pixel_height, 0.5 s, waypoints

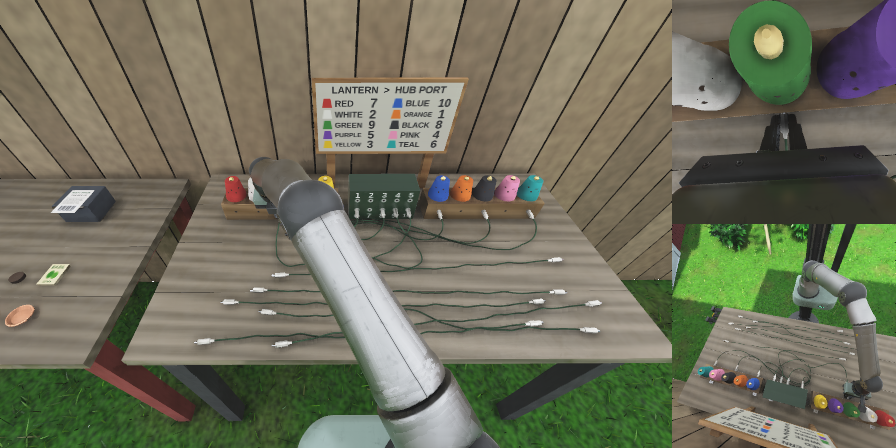R -183 657 689, 0 95 31, 100 0 0, 12. Base. Head 0 46. Camera 704, 0 72 70, 100 0 0

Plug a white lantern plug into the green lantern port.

R279213046503500501489 B500500500
